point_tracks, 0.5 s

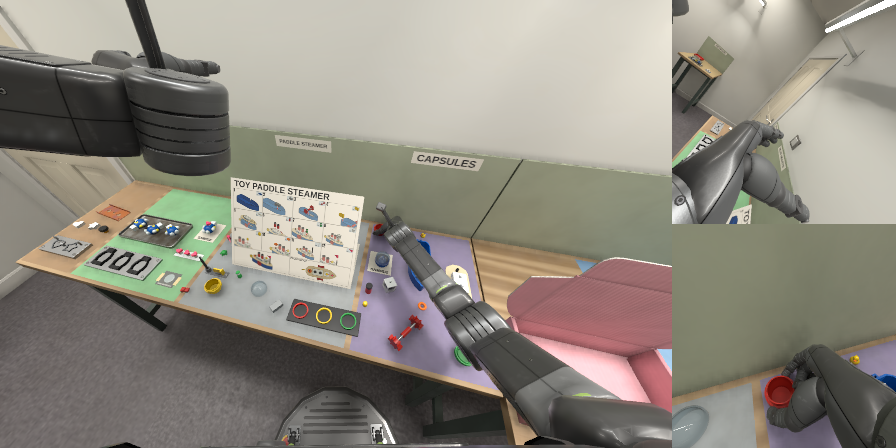R 177 17 889, -41 22 88, 75 -47 47, 31, tips 15 14 125, 15 76 125, 6 44 74, -10 40 66, -22 39 59. L -239 -226 326, -4 -65 76, 100 2 7, 96, tips 15 12 123, 21 -106 124, 4 -106 125, -13 -107 122, -28 -104 102. Base. Head -1 46. Camera 677, 0 -69 -72
0: (401.0, 220.4, 0.783)
1: (376.0, 230.6, 0.877)
2: (384.6, 224.3, 0.901)
3: (0.015, 0.014, 0.125)
4: (0.015, 0.076, 0.125)
5: (0.006, 0.044, 0.074)
6: (-0.010, 0.040, 0.066)
7: (-0.022, 0.039, 0.059)
10: (107.4, 79.3, 0.235)
11: (209.8, 67.2, 0.329)
12: (124.8, 61.7, 0.322)
13: (0.015, 0.012, 0.123)
14: (0.021, -0.106, 0.124)
15: (0.004, -0.106, 0.125)
16: (-0.013, -0.107, 0.122)
17: (-0.028, -0.104, 0.102)
base: (0.000, 0.000, 0.000)
head: (-0.011, 0.801)

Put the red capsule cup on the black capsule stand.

0: (402.8, 216.3, 0.763)
1: (378.4, 226.2, 0.861)
2: (384.2, 221.9, 0.877)
3: (0.015, 0.027, 0.122)
4: (0.016, 0.063, 0.123)
5: (0.006, 0.044, 0.069)
6: (-0.010, 0.040, 0.061)
7: (-0.020, 0.039, 0.055)
10: (107.3, 79.3, 0.235)
11: (209.8, 67.2, 0.329)
12: (124.7, 61.7, 0.322)
